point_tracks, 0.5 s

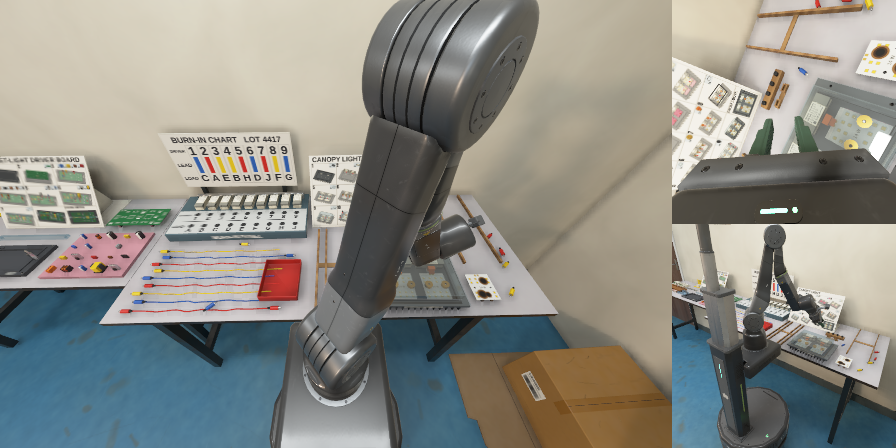R 299 43 696, 24 8 97, 49 85 -19, 30. Base. Head 0 45. Camera 709, 0 -71 -71
0: (439.5, 236.0, 0.579)
1: (426.7, 230.0, 0.700)
2: (435.9, 243.9, 0.691)
base: (0.000, 0.000, 0.000)
head: (-0.001, 0.784)

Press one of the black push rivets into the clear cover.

0: (447.6, 229.9, 0.598)
1: (437.5, 227.5, 0.717)
2: (446.5, 241.2, 0.703)
